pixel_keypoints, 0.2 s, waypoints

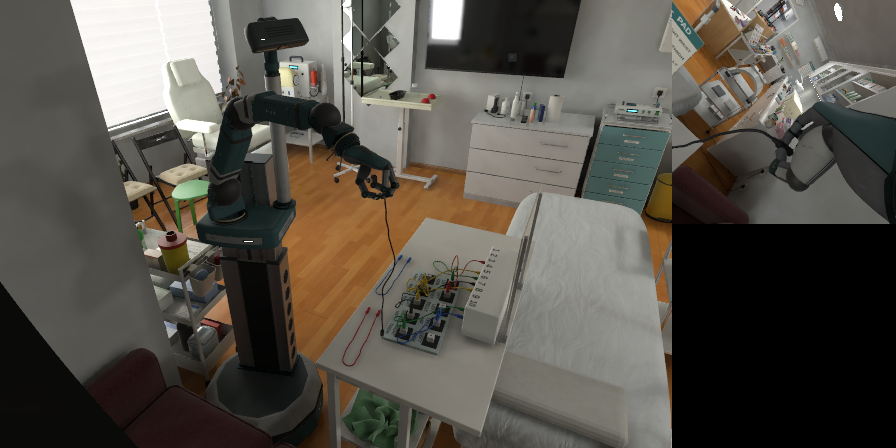R 101 -54 1016, 11 98 13, 85 -2 -53, 2, tips 19 35 106, 19 57 107, 6 45 62. Base. Camera 1915, -3 -87 -49

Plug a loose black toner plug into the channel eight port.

R535389497538466495543465499t500505498i501494497m500499501
